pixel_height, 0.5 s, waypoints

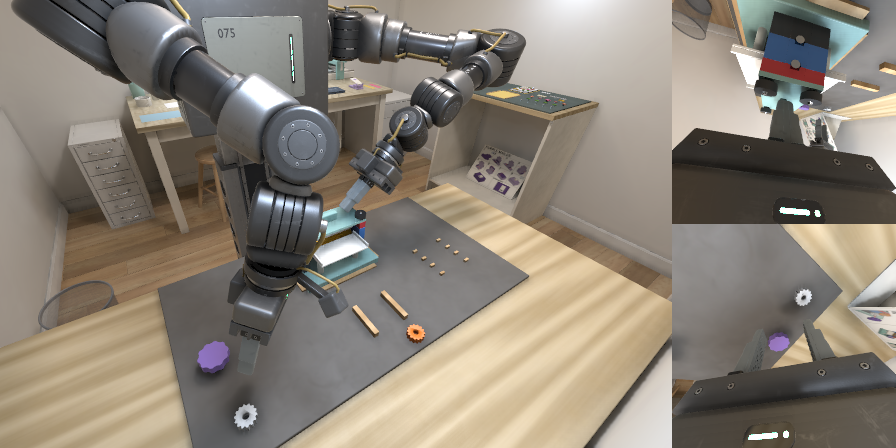R -107 396 244, -26 95 -15, -14 -19 -97, 52. L 28 364 561, -63 67 -40, 54 1 -84, 0. Base. Camera 497, 1 59 80, 100 -1 0

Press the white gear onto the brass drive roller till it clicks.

R240391079516429519500 L345204133500500500501 B500500500
